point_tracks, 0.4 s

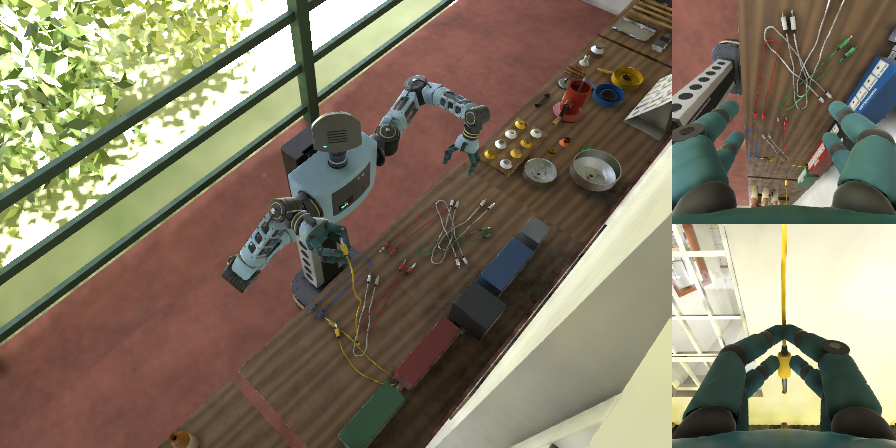R 18 71 1152, 70 49 -52, 70 -62 35, 0, tips 19 -5 131, 19 5 132, -19 12 131, -19 -12 131. L 479 -230 1839, -10 69 71, 82 46 -33, 88, tips 19 52 131, 19 -52 131, -19 -52 131, -19 52 131. Base. Camera 2594, -5 -53 -85
0: (309.4, 227.6, 1.215)
1: (339.5, 254.8, 1.149)
2: (345.2, 249.5, 1.156)
3: (0.019, -0.005, 0.131)
4: (0.019, 0.005, 0.132)
5: (-0.019, 0.012, 0.131)
6: (-0.019, -0.012, 0.131)
10: (467.9, 138.3, 1.754)
11: (471.2, 169.6, 1.822)
12: (446.0, 157.9, 1.857)
13: (0.019, 0.052, 0.131)
14: (0.019, -0.052, 0.131)
15: (-0.019, -0.052, 0.131)
16: (-0.019, 0.052, 0.131)
base: (0.000, 0.000, 0.000)

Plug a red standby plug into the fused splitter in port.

3: (0.019, 0.018, 0.118)
4: (0.019, -0.028, 0.109)
5: (-0.019, -0.019, 0.112)
6: (-0.019, 0.019, 0.112)
10: (467.9, 138.3, 1.754)
11: (471.3, 169.6, 1.821)
12: (445.9, 157.8, 1.857)
